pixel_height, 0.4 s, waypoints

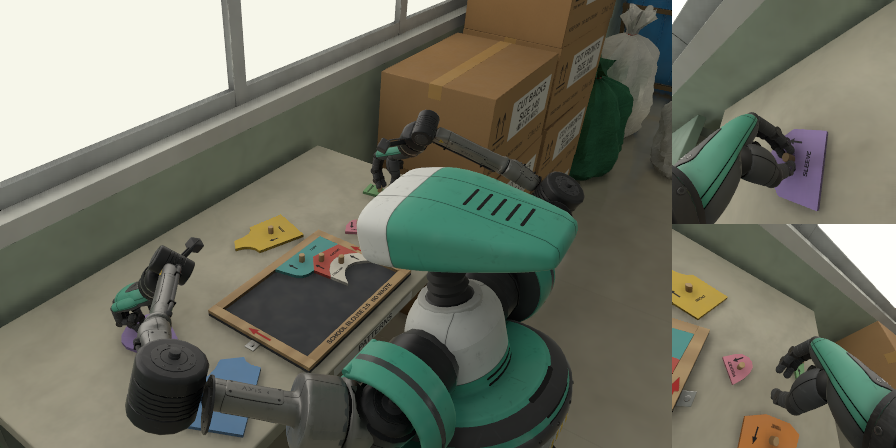R 136 764 1324, 0 100 0, -55 0 83, 23, tips 15 28 125, 23 65 125, 6 66 126, -10 40 66, -22 39 59. L -375 863 918, 0 100 0, 93 0 -36, 9, tips 15 -34 124, 24 -56 126, 7 -58 125, -10 -40 66, -22 -39 60. Base. Camera 891, 1 55 83, 100 -1 0

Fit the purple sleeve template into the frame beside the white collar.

R385185127500500500501t500500500i501500500m500500500r500500499l501501500 L143319043500500500491t500490498i500501499m500505499r500500496l501500497 B500500500
